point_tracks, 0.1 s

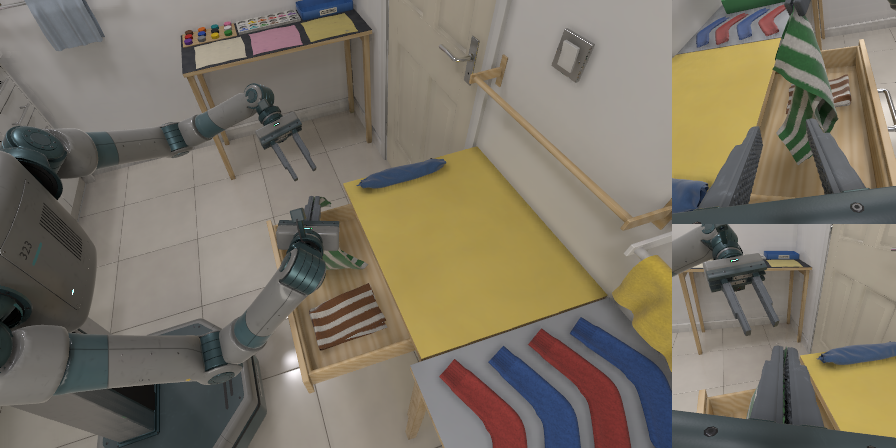R -53 -53 905, 3 -54 84, 100 2 -3, 3. L -93 -152 1071, 52 85 -9, -85 50 -16, 50. Base. Camera 1641, -9 -63 -77
0: (308.7, 228.8, 0.804)
1: (308.6, 201.4, 0.905)
2: (318.1, 201.5, 0.905)
10: (281.7, 135.6, 1.081)
11: (292.2, 176.1, 1.065)
12: (313.1, 164.5, 1.076)
base: (0.000, 0.000, 0.000)

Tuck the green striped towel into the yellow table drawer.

0: (309.7, 223.4, 0.783)
1: (306.0, 192.3, 0.878)
2: (314.8, 191.5, 0.877)
10: (277.0, 131.2, 1.076)
11: (287.2, 170.8, 1.051)
12: (308.5, 159.5, 1.064)
